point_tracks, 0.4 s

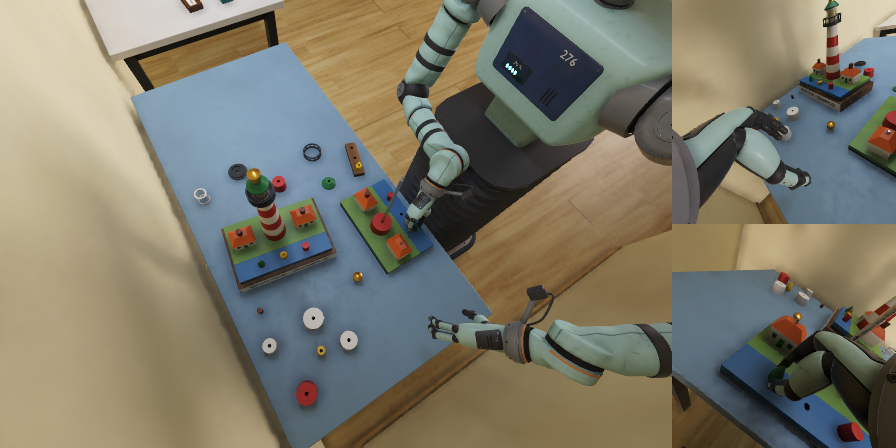R 223 10 851, 10 59 80, -82 50 -27, 6, tips 13 26 104, 13 51 105, 6 38 53. L 229 188 605, -15 -4 99, 97 -21 14, 59, tips 13 -3 105, 18 -75 106, 4 -75 105. Base. Camera 819, 5 -39 -92
0: (419.5, 198.7, 0.755)
1: (417.6, 224.3, 0.855)
2: (410.6, 228.9, 0.848)
3: (0.013, 0.026, 0.104)
4: (0.013, 0.051, 0.105)
5: (0.006, 0.038, 0.053)
10: (488.1, 342.7, 0.487)
11: (467.2, 311.7, 0.610)
12: (430.9, 321.6, 0.600)
13: (0.013, -0.003, 0.105)
14: (0.018, -0.075, 0.106)
15: (0.004, -0.075, 0.105)
base: (0.000, 0.000, 0.000)

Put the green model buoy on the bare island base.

0: (418.8, 199.2, 0.760)
1: (416.1, 225.1, 0.858)
2: (410.8, 228.7, 0.853)
3: (0.014, 0.036, 0.101)
4: (0.015, 0.041, 0.102)
5: (0.006, 0.038, 0.052)
10: (488.0, 342.5, 0.486)
11: (467.2, 311.6, 0.610)
12: (430.9, 321.5, 0.600)
